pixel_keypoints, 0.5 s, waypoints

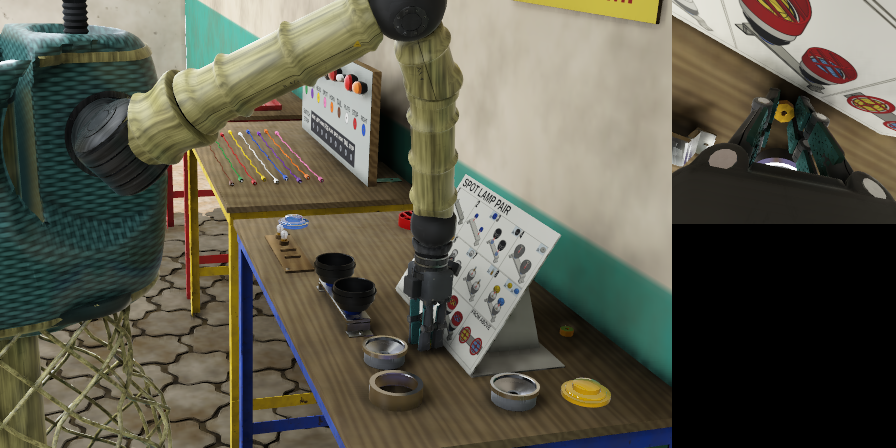R 174 218 1704, -3 95 32, 46 30 -84, 22. Base. Camera 751, 3 -95 -31

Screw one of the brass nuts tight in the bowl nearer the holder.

R588540498578623496590633500 B500500500
